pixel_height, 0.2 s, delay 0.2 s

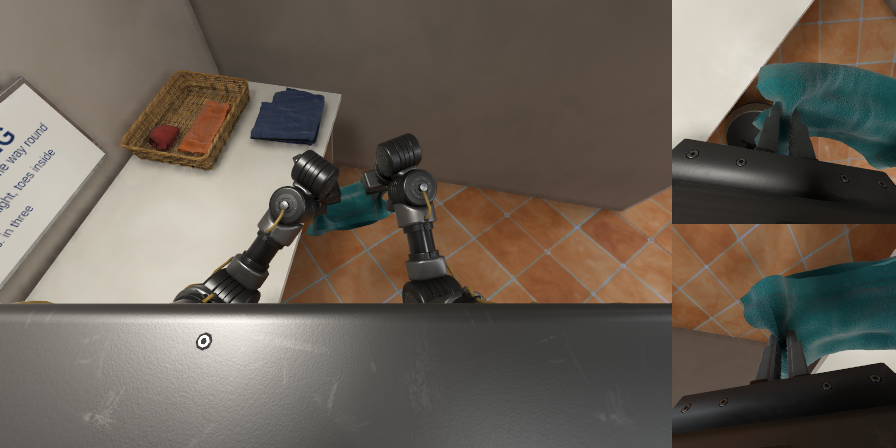R 117 616 410, -5 98 19, -96 0 -28, 9. L -52 615 360, -5 98 19, 96 0 27, 12. Base. Head 0 63. Camera 818, 0 89 45, 100 0 0

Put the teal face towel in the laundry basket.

R376193202500500500498 L316208202500500500496 B503500463 E499500
